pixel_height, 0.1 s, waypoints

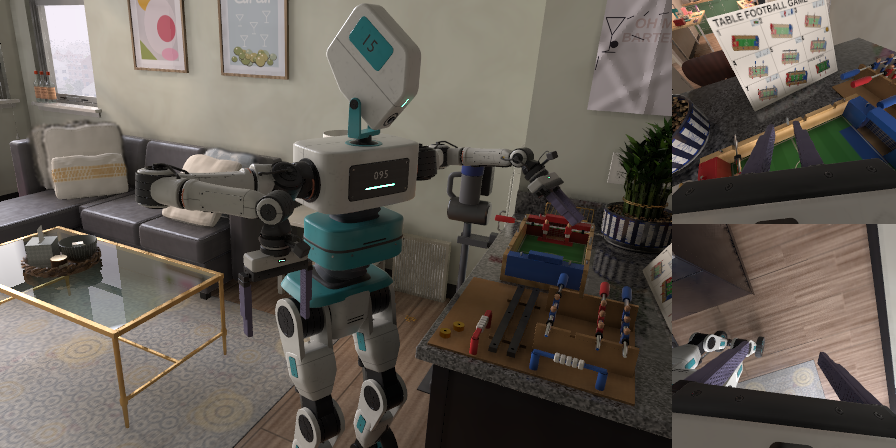R -115 577 981, 0 100 0, -82 0 -57, 128. L 755 504 1499, 56 62 -55, -71 0 -71, 34. Base. Camera 655, 1 34 94, 100 -2 0

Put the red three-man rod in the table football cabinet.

R277320078 L578224152501516502500 B500500500
